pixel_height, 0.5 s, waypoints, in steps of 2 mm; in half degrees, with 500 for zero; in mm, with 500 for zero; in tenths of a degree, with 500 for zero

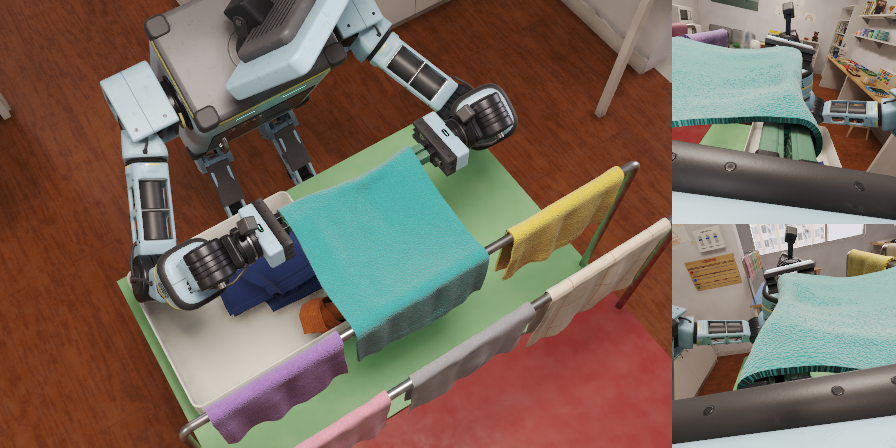R -89 1156 681, 84 2 54, 54 -5 -84, 4. L 58 1160 760, -85 0 -53, -53 4 85, 3. Base. Camera 2372, -4 87 49, 100 4 0

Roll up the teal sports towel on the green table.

R313205608420498449499 L396166606420499450501 B500500500
